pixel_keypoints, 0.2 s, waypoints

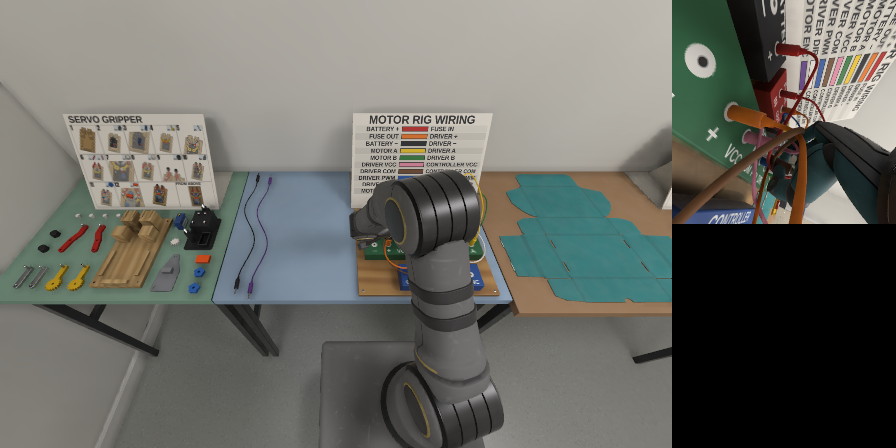R 233 43 754, 73 61 31, 38 -74 56, 1, tips 15 28 90, 16 46 92, 5 38 53. Base. Head 0 52. Camera 701, 0 -62 -79

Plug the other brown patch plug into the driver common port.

R556483511584526513584520507t503518489i504482487m500499500 B499500500
